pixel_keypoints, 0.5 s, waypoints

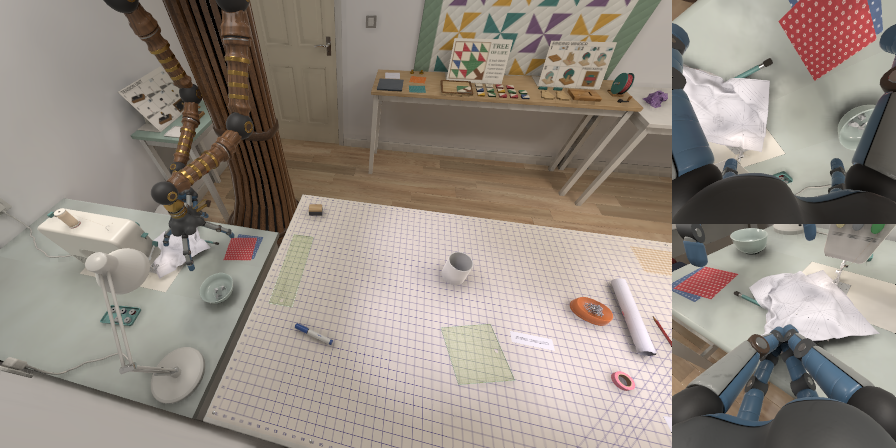R -728 -22 1324, 31 91 -26, -74 40 54, 0, tips 0 -9 183, 12 -2 184, -2 8 183, -14 1 182. L -577 75 1154, 6 64 76, 99 -12 3, 195, tips 0 137 159, 138 0 162, 0 -138 162, -138 0 162. Base. Camera 1811, -4 -65 -76

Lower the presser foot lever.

R348459500t500515492i477502489m502479489r520499489 L341491433384515434331524442t500501500i500500500m500500500r500500500 B500500500
